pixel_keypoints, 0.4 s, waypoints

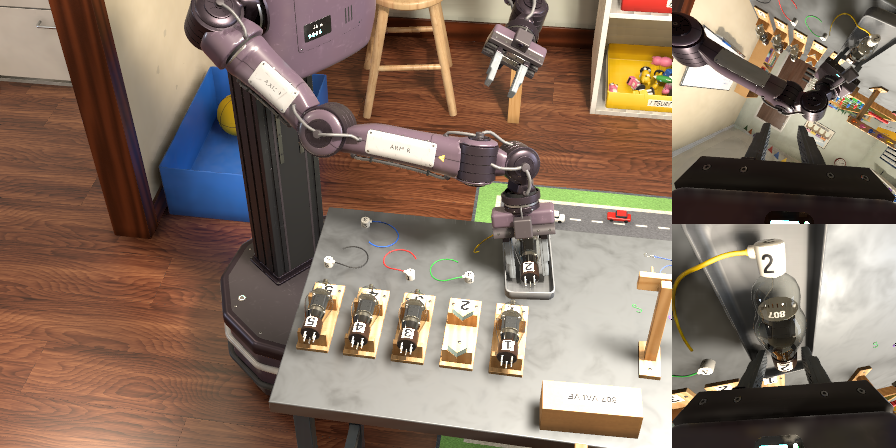R 357 84 1867, 16 94 31, 97 -9 -24, 49. L 310 -261 1883, -35 74 -57, 89 46 5, 38. Camera 1383, -5 -73 -68

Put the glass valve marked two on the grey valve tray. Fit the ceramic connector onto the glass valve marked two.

R684472498672565498709561498 L679230500677302500650280500
